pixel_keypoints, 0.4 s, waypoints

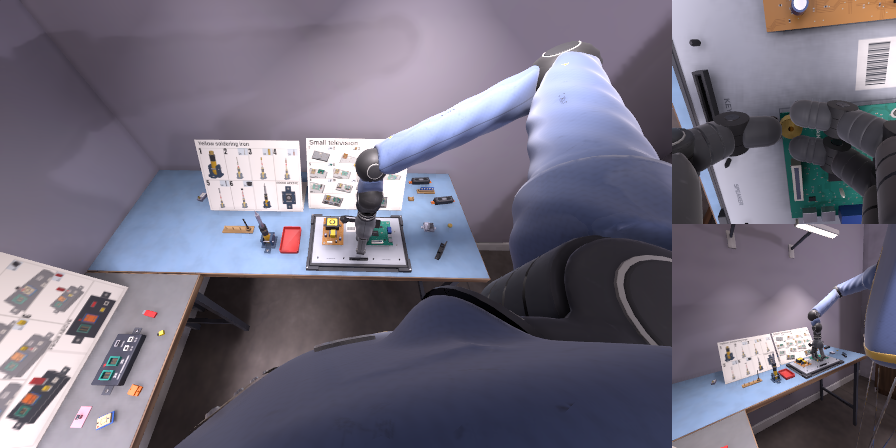R 100 74 870, 0 58 81, 18 -80 57, 5, tips 0 -13 158, 15 14 160, -15 15 160. Base. Head -22 54. Camera 1574, 0 -58 -81

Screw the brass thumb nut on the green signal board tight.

R528500499524529503525525495t500502499i500497499m500497500 B500500500 E503500
